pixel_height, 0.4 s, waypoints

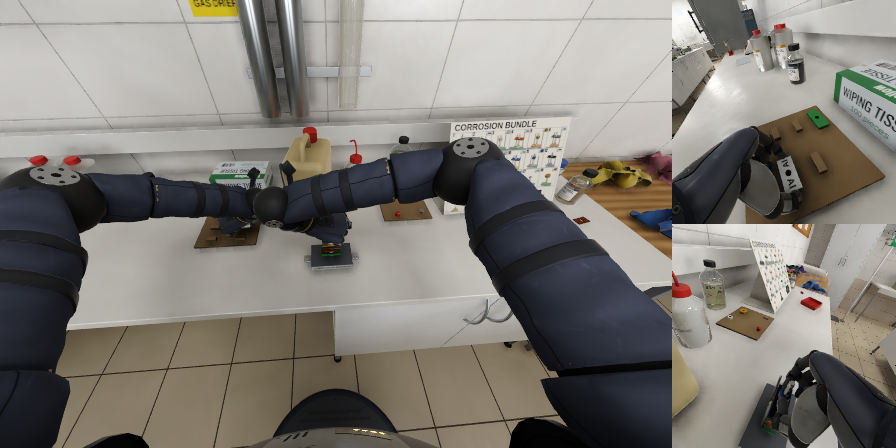R -12 449 391, -2 93 37, 100 0 7, 5, tips 17 32 106, 18 60 108, 6 44 65, -10 42 58, -22 41 53. L -310 541 503, -4 91 40, 100 1 7, 30, tips 15 -15 124, 15 -76 125, 7 -44 73, -10 -40 65, -22 -40 58. Base. Camera 565, 0 73 68, 100 0 0

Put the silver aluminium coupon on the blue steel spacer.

R331234101500500500498t500501500i500499500m500500501r500500500l501499501 L241223025500500500485t500493499i500507499m500500496r500500496l501499497 B500500500
